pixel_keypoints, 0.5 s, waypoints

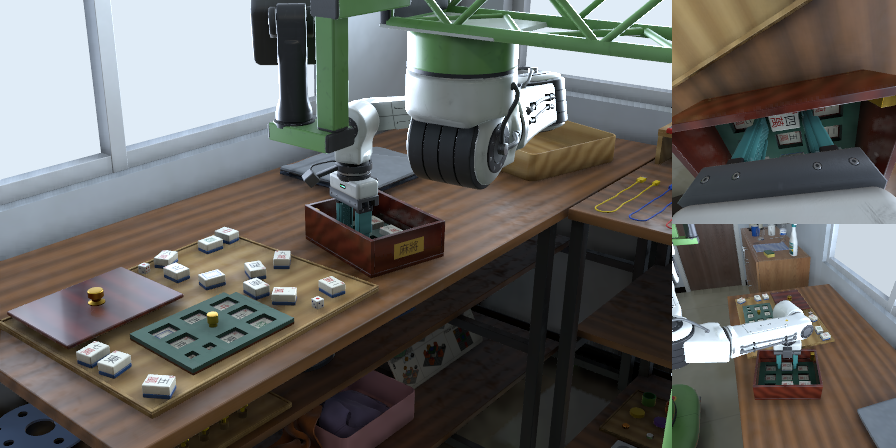R 35 23 1644, 1 93 38, -56 -31 77, 48. Base. Camera 675, -1 -93 -38

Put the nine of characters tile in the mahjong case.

R504377475512477474496460477 B500500500
